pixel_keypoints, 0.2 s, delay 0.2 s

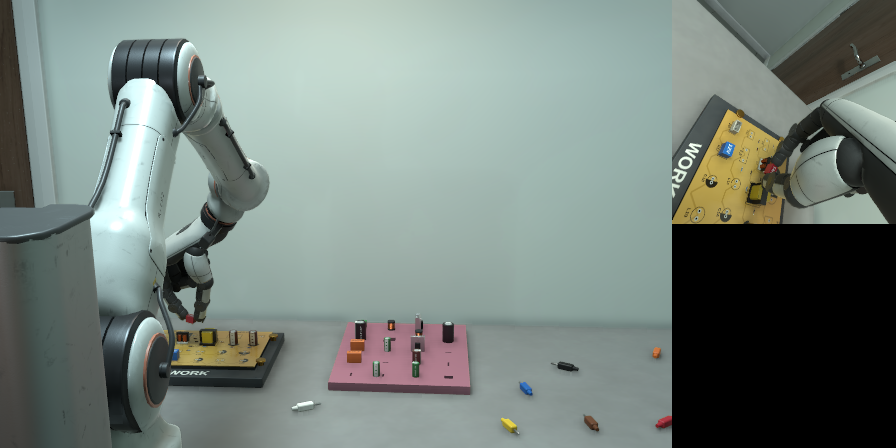R -269 158 1514, 11 89 45, -94 -6 34, 0, tips 31 50 178, 32 84 178, 8 57 91, -14 53 83, -30 54 77. Base. Camera 593, -3 -97 -23

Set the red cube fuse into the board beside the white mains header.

R309561496324643498315643496t500503499i500498499m500500500r499500500l501500500 B500500500
